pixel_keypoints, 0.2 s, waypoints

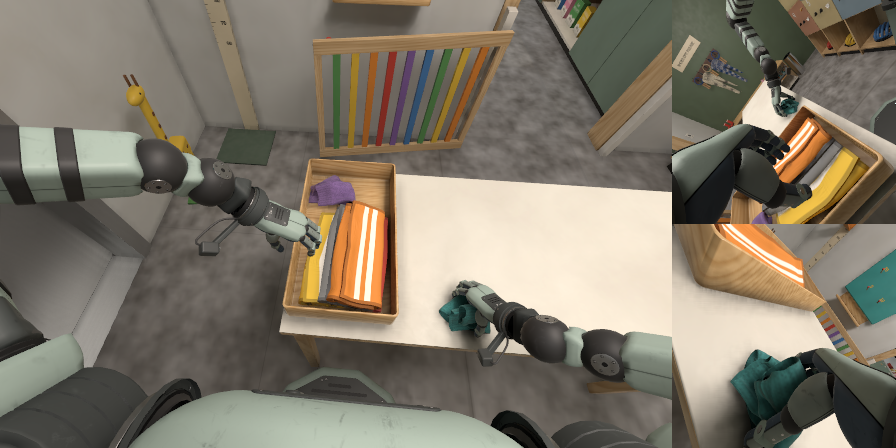R 291 194 672, -1 51 86, -29 -82 49, 80, tips 12 -11 103, 17 82 105, 3 82 105, -10 83 102. L -77 47 572, 7 52 85, -99 -6 12, 46, tips 13 -10 105, 17 -69 105, 3 -69 105, -10 -69 102. Base. Head 5 58. Camera 687, 0 -53 -85

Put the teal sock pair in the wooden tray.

R652602499639658502619598497t500503501i500495500m500494500r500495500 L444484500441534501477537499t500500500i500500500m500500500r500500500 B500500500
